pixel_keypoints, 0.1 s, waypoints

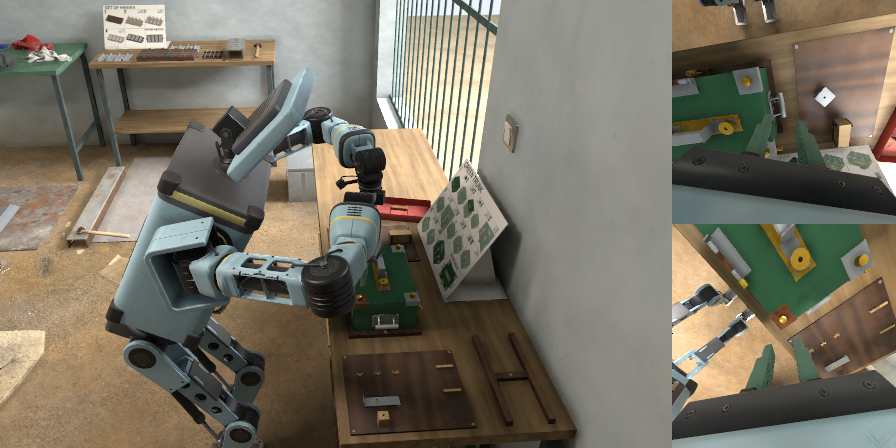R 51 141 1492, -1 88 48, 94 17 -29, 27. L 98 -1 1760, 1 85 52, 30 -50 81, 32. Base. Camera 1089, 0 -85 -52

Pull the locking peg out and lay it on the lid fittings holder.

R514515515503575509522576520 L527433525529479524525491524 B500500500
